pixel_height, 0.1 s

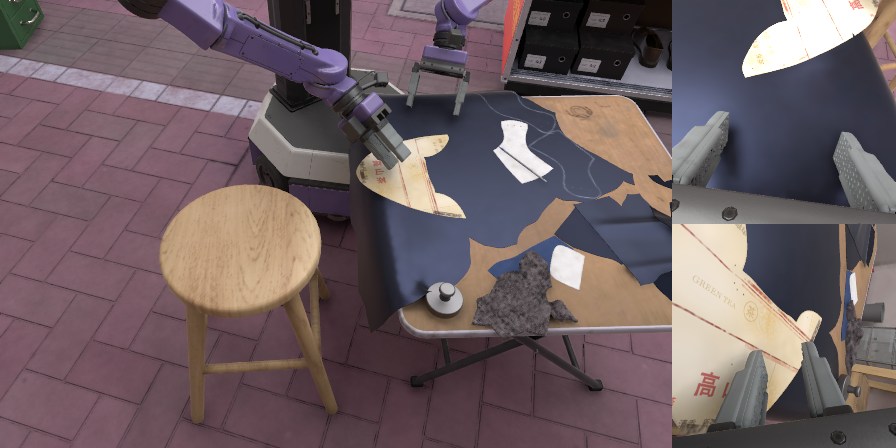R 116 665 724, 66 58 -48, 46 -81 -35, 33. L 216 692 920, -22 72 -66, -95 0 32, 94. Camera 712, 0 77 64, 100 0 0

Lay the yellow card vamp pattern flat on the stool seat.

R377155047492491487500 L432108011502500499500
